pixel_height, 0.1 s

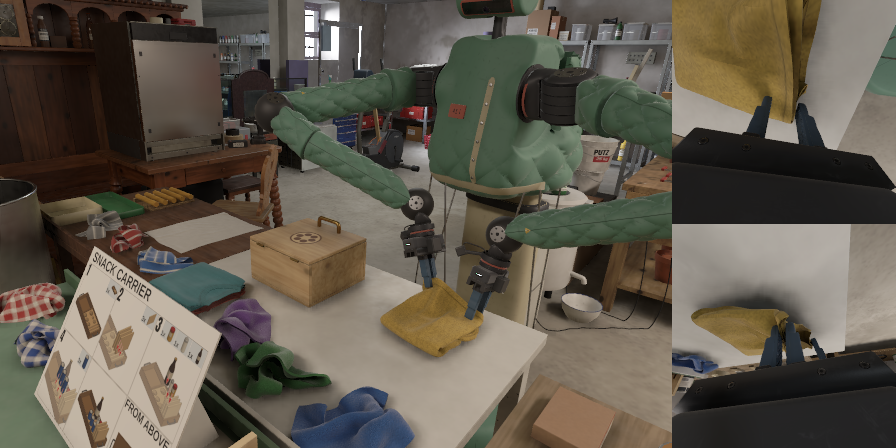R 259 542 1045, 17 89 -42, 81 11 58, 7. L 353 580 958, -26 96 -11, 70 27 67, 34. Camera 616, 1 35 94, 100 -2 0

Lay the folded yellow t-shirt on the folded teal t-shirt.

R430281073500500500501 L473310041500500500528
